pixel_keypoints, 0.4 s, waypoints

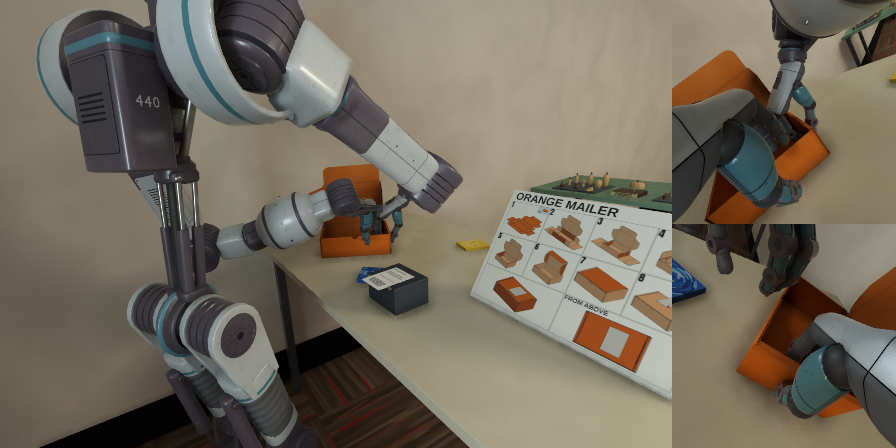R 198 56 1289, 8 95 30, -99 6 8, 4, tips 22 48 151, 30 71 153, 5 73 152. L 113 28 1152, 19 78 60, -27 63 -73, 55, tips 22 -20 153, 30 -95 155, 6 -96 154. Base. Camera 481, -9 -95 -29

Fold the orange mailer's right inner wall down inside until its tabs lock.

R550478501552523501549524501t503521491i498484494m500496498 L541472507544523513545503507t500500500i500500500m500500500 B500500500
